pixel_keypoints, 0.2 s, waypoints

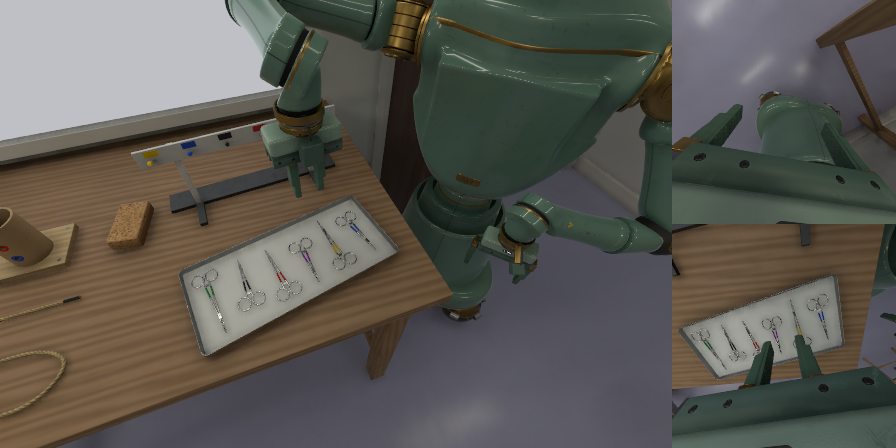R -49 -67 523, 1 64 77, 90 -34 26, 31. L 399 113 766, 2 63 78, -86 -39 33, 110. Camera 1299, -2 -63 -78

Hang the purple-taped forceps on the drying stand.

R464352502458449502485436502 L673526506
